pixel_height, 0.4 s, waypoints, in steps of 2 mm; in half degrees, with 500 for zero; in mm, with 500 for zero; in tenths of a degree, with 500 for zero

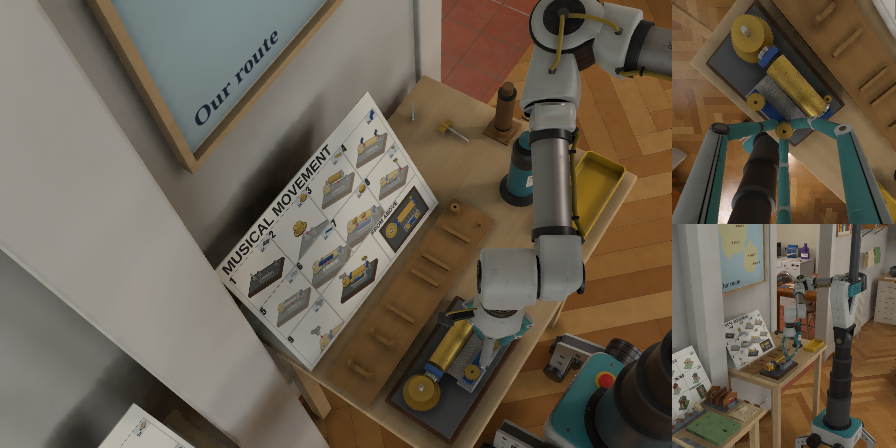R 119 1257 402, 0 100 0, 34 0 94, 21, tips 0 -16 199, 15 8 199, -15 8 199. Base. Camera 2134, -10 88 46, 99 12 0

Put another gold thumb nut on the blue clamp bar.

R489343436500502500486t500514495i482488492m519488492 B500500500
